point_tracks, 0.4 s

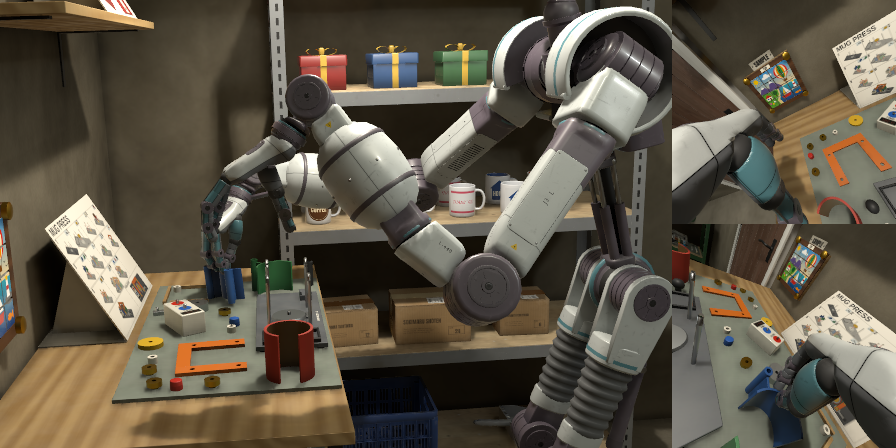R -281 102 1996, -2 99 17, -69 11 -72, 0, tips 21 48 153, 33 65 155, 9 64 154. L -155 6 1461, 3 98 21, 96 -9 26, 119, tips 21 13 152, 30 -130 154, 6 -130 154. Base. Camera 623, -3 -98 -22
0: (221.6, 216.4, 1.976)
1: (224.8, 263.6, 2.003)
2: (218.5, 264.7, 1.989)
3: (0.021, 0.048, 0.153)
4: (0.033, 0.065, 0.155)
5: (0.009, 0.064, 0.154)
10: (246.2, 160.3, 1.436)
11: (287.2, 222.8, 1.479)
12: (211.4, 229.5, 1.443)
13: (0.021, 0.013, 0.152)
14: (0.030, -0.130, 0.154)
15: (0.006, -0.130, 0.154)
base: (0.000, 0.000, 0.000)

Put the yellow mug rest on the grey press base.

0: (224.9, 218.6, 1.973)
1: (225.3, 265.4, 2.004)
2: (218.9, 266.5, 1.989)
3: (0.024, 0.065, 0.146)
4: (0.032, 0.057, 0.151)
5: (0.008, 0.057, 0.151)
10: (246.4, 160.1, 1.435)
11: (287.5, 222.7, 1.479)
12: (211.6, 229.3, 1.442)
